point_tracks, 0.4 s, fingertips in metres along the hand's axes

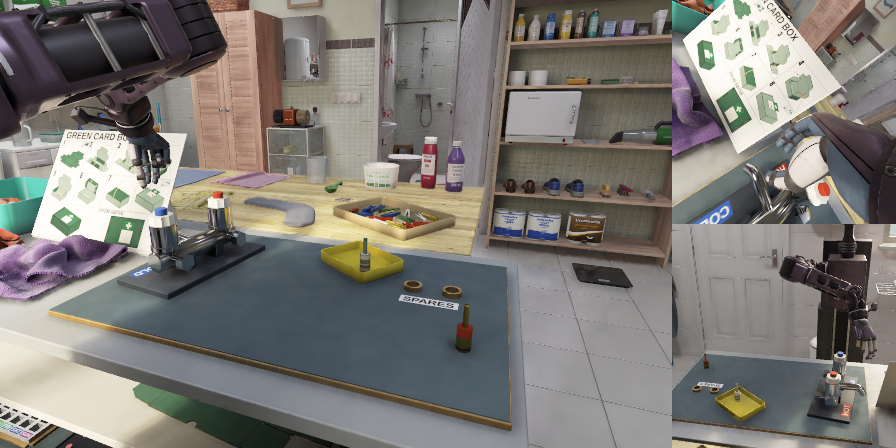R -382 -89 844, 0 96 30, -6 -29 95, 31, tips 12 17 105, 20 61 106, 6 62 106, -8 33 56, -18 33 50. Base. Camera 1155, -1 -95 -30
0: (138.1, 118.2, 0.808)
1: (141.6, 181.7, 0.819)
2: (151.0, 176.8, 0.868)
3 thumb: (0.012, 0.017, 0.105)
4 index: (0.020, 0.061, 0.106)
5 middle: (0.006, 0.062, 0.106)
6 ring: (-0.008, 0.033, 0.056)
7 little: (-0.018, 0.033, 0.050)
base: (0.000, 0.000, 0.000)

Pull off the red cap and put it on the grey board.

0: (190.2, 119.9, 0.839)
1: (191.1, 181.0, 0.850)
2: (201.7, 176.3, 0.899)
3 thumb: (0.013, 0.017, 0.105)
